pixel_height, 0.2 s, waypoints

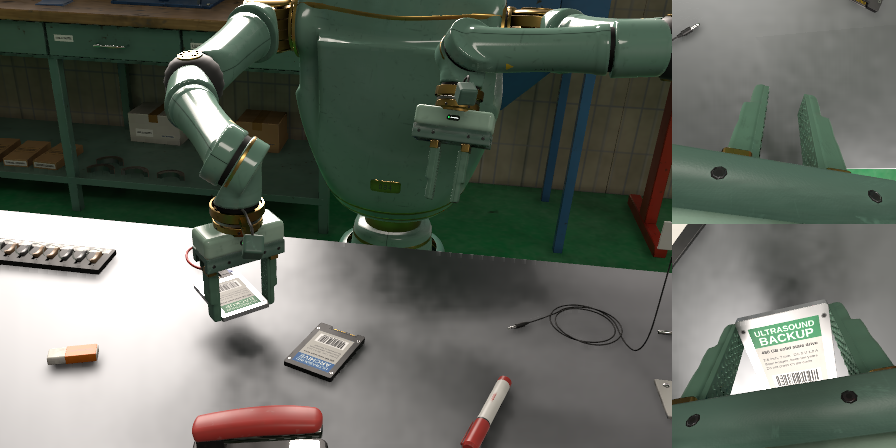R -116 548 821, 0 100 1, -84 1 -54, 69. L 165 438 950, -14 89 -43, -95 0 31, 26. Camera 595, 1 46 89, 100 -2 0

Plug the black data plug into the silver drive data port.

R229306042500484500490 L442192158502500500500
